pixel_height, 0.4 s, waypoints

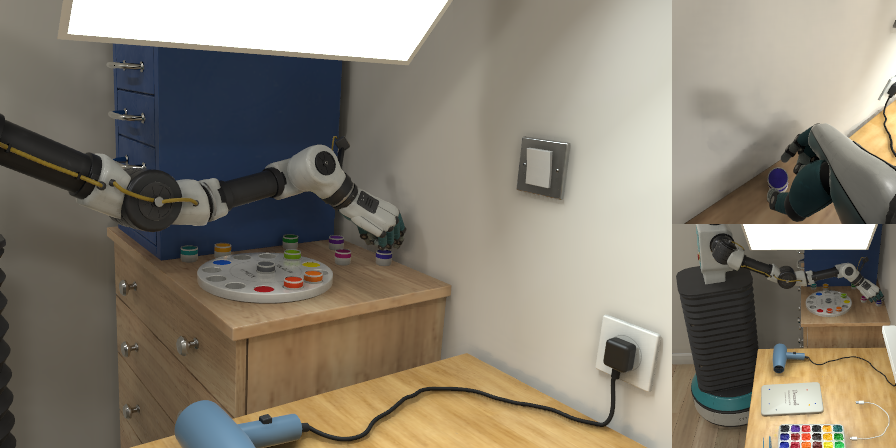R 108 328 1243, 19 82 55, 94 1 -33, 23, tips 15 20 124, 15 74 125, 6 43 74, -10 41 66, -22 40 59. Base. Camera 377, 1 23 97, 100 -5 0

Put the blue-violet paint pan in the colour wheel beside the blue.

R384241047501501499499t500500500i500500500m500500500r500500500l500500499 B500500500
